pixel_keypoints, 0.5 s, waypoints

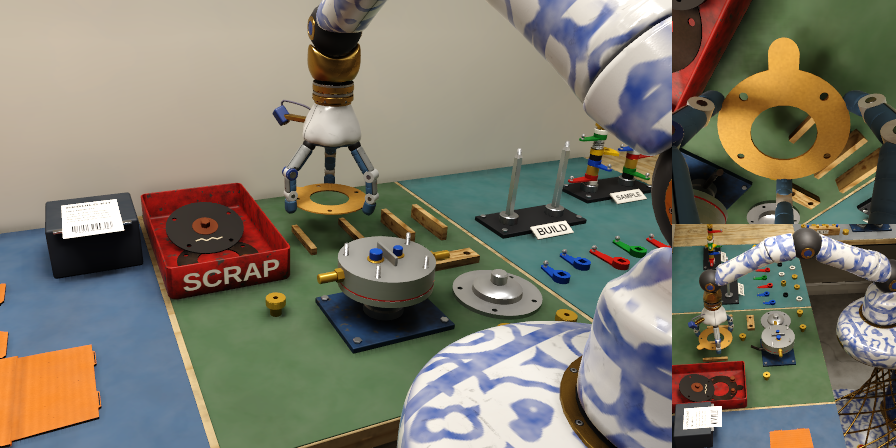R -9 -43 932, -3 90 42, 86 -20 48, 116, tips 0 -67 147, 58 33 147, -56 33 147. Base. Camera 429, 3 -91 -42

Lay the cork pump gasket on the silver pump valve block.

R507309428486452408520414453t500502500i496498500m504498501 B500500500
